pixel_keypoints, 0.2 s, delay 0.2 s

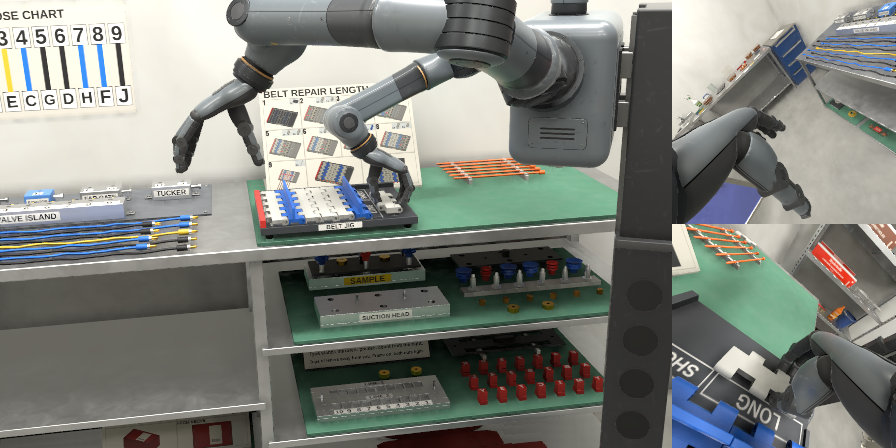R 126 -58 1896, 3 95 31, 99 -7 11, 32, tips 16 22 123, 26 71 125, 6 71 125, -14 65 121. L -185 -103 1294, 3 95 31, 100 -4 3, 96, tips 17 13 122, 29 -106 123, 6 -107 125, -18 -107 121. Base. Camera 598, -3 -95 -31

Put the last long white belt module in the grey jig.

R549393499541467499557466498t501505499i500497499m500498499r500499500 L379291500 B500500500
